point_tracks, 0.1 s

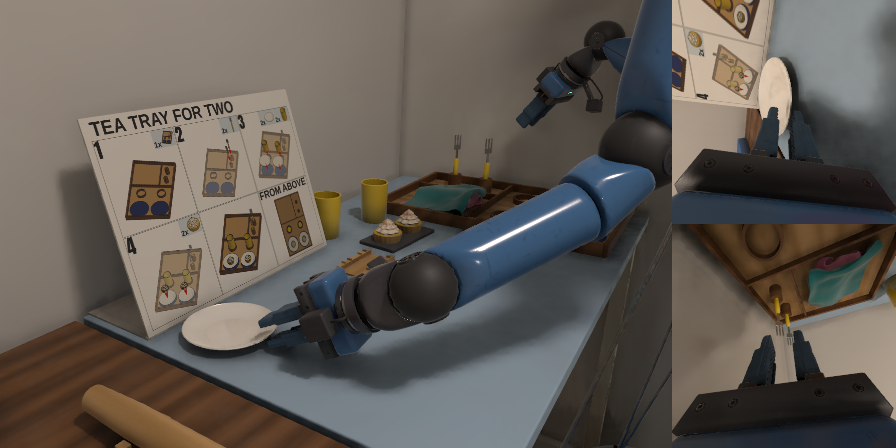R 427 -233 1303, -45 57 69, -72 23 -66, 26. L -78 137 763, -78 30 55, 41 91 8, 18. Base. Camera 411, 0 -94 -33
0: (565.7, 78.4, 1.220)
1: (531.9, 117.2, 1.318)
2: (521.5, 119.5, 1.287)
10: (348.0, 307.4, 0.697)
11: (281.0, 340.7, 0.764)
12: (268.9, 314.7, 0.761)
base: (0.000, 0.000, 0.000)

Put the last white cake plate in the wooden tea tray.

0: (565.7, 78.5, 1.221)
1: (532.0, 117.2, 1.318)
2: (521.6, 119.5, 1.288)
10: (338.5, 309.9, 0.704)
11: (273.0, 342.9, 0.771)
12: (261.0, 317.1, 0.768)
